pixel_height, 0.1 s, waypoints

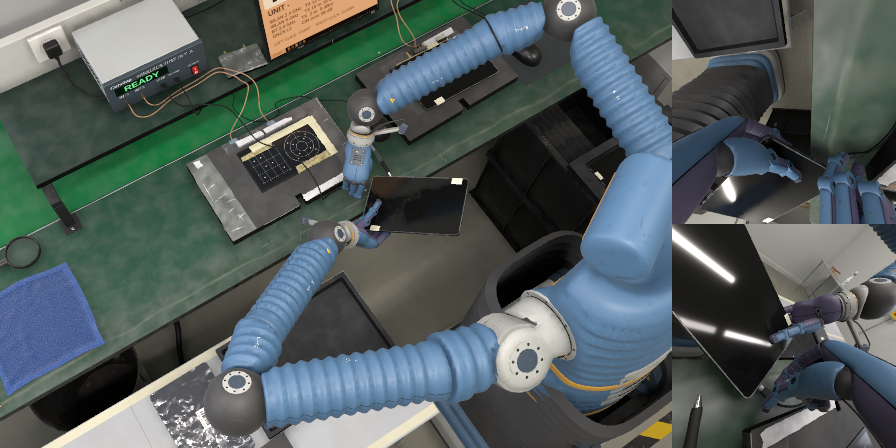R 124 1654 862, 1 100 5, -19 5 -98, 7, tips 16 26 144, 15 61 142, 6 34 82, -9 31 70. L 166 1635 790, 47 21 86, -41 -81 42, 2, tips 13 -36 145, 24 -52 141, 11 -53 145, -10 -59 140. Camera 1678, 4 91 41, 100 -4 0

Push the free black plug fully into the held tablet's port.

R358184021500500500501t498497500i500500500m500500501r500500499 L372207040500497498498t510457489i497511495m493524485r500517493
